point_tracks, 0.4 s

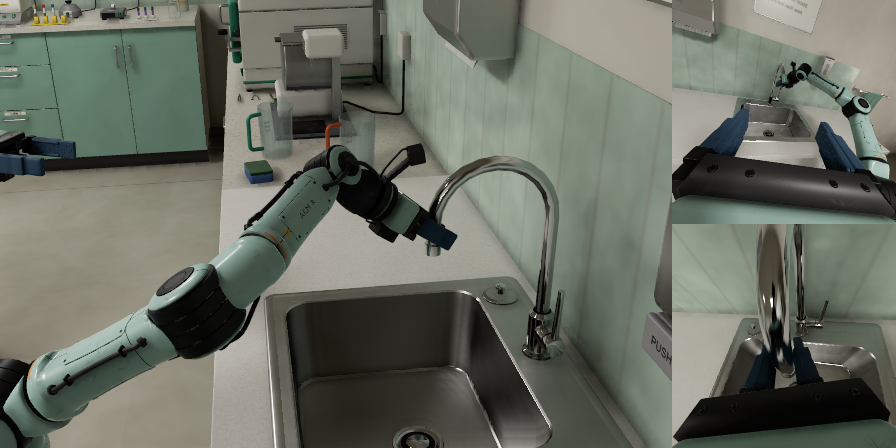R 163 17 1212, 76 40 52, 38 38 -84, 27. L -459 -107 1257, 99 11 -13, -16 34 -93, 94. Camera 1668, -2 -91 -41
0: (384.1, 202.3, 1.150)
1: (432.1, 228.0, 1.232)
2: (447.2, 239.7, 1.192)
10: (-16.9, 149.4, 1.272)
11: (33.6, 166.2, 1.204)
12: (68.6, 148.0, 1.309)

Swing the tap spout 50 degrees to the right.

0: (391.5, 212.1, 1.116)
1: (441.0, 238.2, 1.198)
2: (455.6, 249.7, 1.161)
10: (-16.9, 149.5, 1.272)
11: (33.6, 166.2, 1.204)
12: (68.5, 148.0, 1.309)
